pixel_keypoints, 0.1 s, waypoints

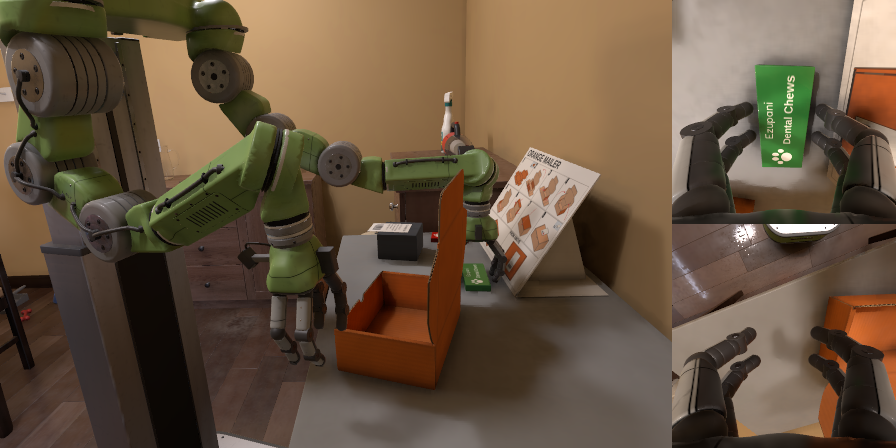R -24 156 602, 21 92 33, 39 -39 84, 60, tips 19 -38 147, 18 38 146, -18 38 146, -18 -38 147. L 335 120 1049, 8 95 29, 98 -2 -19, 69, tips 19 43 146, 18 -43 146, -18 -42 146, -18 43 146. Base. Camera 1255, -7 -96 -29

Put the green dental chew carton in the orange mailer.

R461552501470693504493644498t500500500i500500500m500500500r500500500 L638502500653573502622573498t500489500i500511500m500511500r500488500 B500500500
